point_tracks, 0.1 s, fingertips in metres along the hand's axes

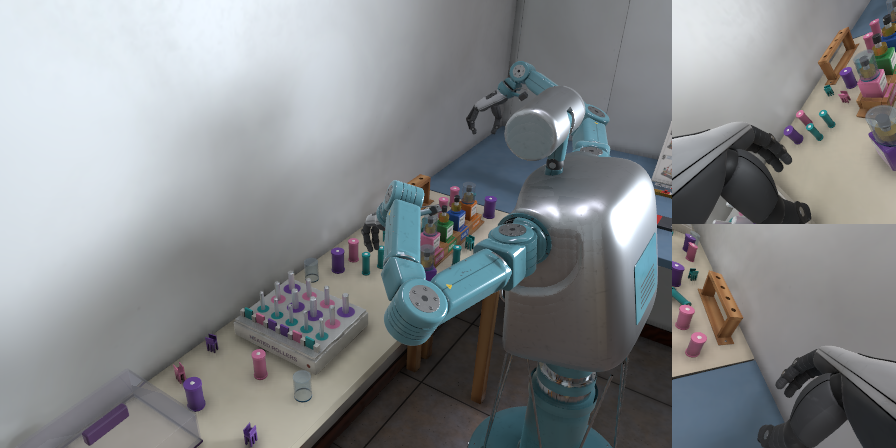R 500 -318 2078, 2 86 50, -99 -7 15, 47, tips 15 16 124, 24 78 125, 6 77 125. L 107 67 1461, 3 86 51, 50 43 -75, 50, tips 15 -14 125, 24 -79 125, 7 -80 125. Base. Camera 1784, -2 -86 -50
0: (486.5, 94.6, 2.018)
1: (492.9, 129.3, 2.073)
2: (472.8, 128.5, 2.083)
3 thumb: (0.015, 0.016, 0.124)
4 index: (0.024, 0.078, 0.125)
5 middle: (0.006, 0.077, 0.125)
10: (380.4, 207.2, 1.400)
11: (388.3, 258.2, 1.434)
12: (371.9, 244.6, 1.487)
13 thumb: (0.015, -0.014, 0.125)
14 index: (0.024, -0.079, 0.125)
15 middle: (0.007, -0.080, 0.125)
base: (0.000, 0.000, 0.000)

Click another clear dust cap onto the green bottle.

0: (486.5, 94.7, 2.018)
1: (493.0, 129.4, 2.073)
2: (472.8, 128.6, 2.084)
3 thumb: (0.015, 0.015, 0.124)
5 middle: (0.006, 0.078, 0.125)
10: (367.3, 222.5, 1.365)
11: (375.6, 274.5, 1.399)
12: (359.3, 260.0, 1.452)
15 middle: (0.007, -0.079, 0.125)
